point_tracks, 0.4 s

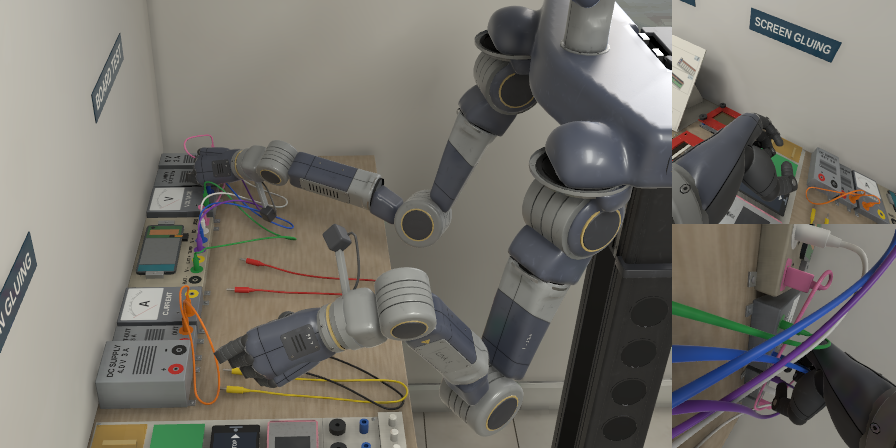R -266 -112 1876, -23 -14 96, -96 17 -20, 8, tips 18 31 107, 18 64 108, 7 43 70, -10 40 64, -21 39 57. L -120 151 1143, -52 15 84, 76 -35 54, 14, tips 17 -27 106, 17 -68 108, 6 -44 74, -10 -40 66, -21 -39 60. Base. Camera 999, 1 -84 -55
0: (215.0, 175.0, 1.761)
1: (216.2, 168.9, 1.879)
2: (203.1, 171.0, 1.874)
3: (0.018, 0.031, 0.107)
4: (0.018, 0.064, 0.108)
5: (0.007, 0.043, 0.070)
6: (-0.010, 0.040, 0.064)
7: (-0.021, 0.039, 0.057)
10: (286.4, 335.9, 1.043)
11: (252.7, 334.7, 1.152)
12: (230.9, 345.9, 1.134)
13: (0.017, -0.027, 0.106)
14: (0.017, -0.068, 0.108)
15: (0.006, -0.044, 0.074)
16: (-0.010, -0.040, 0.066)
17: (-0.021, -0.039, 0.060)
base: (0.000, 0.000, 0.000)

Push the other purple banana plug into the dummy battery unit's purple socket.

0: (214.6, 169.6, 1.746)
1: (216.4, 163.7, 1.864)
2: (202.1, 165.9, 1.858)
3: (0.018, 0.029, 0.107)
4: (0.018, 0.065, 0.108)
5: (0.007, 0.043, 0.074)
6: (-0.010, 0.040, 0.066)
7: (-0.021, 0.039, 0.059)
10: (286.4, 336.9, 1.042)
11: (252.8, 335.4, 1.152)
12: (230.9, 346.7, 1.133)
13: (0.016, -0.027, 0.107)
14: (0.018, -0.068, 0.108)
